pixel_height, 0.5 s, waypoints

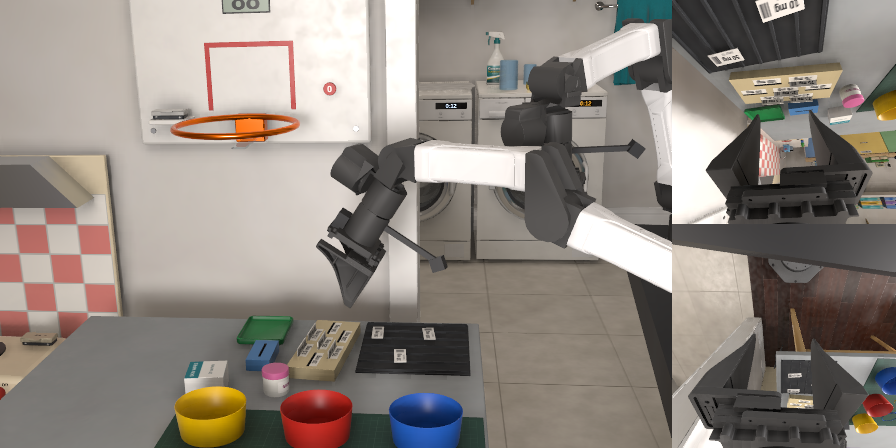R 407 403 1397, 4 100 1, -21 2 -98, 75. L 16 491 1323, -52 85 13, -23 1 -97, 66. Camera 603, -1 27 96, 100 3 0

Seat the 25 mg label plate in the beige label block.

done
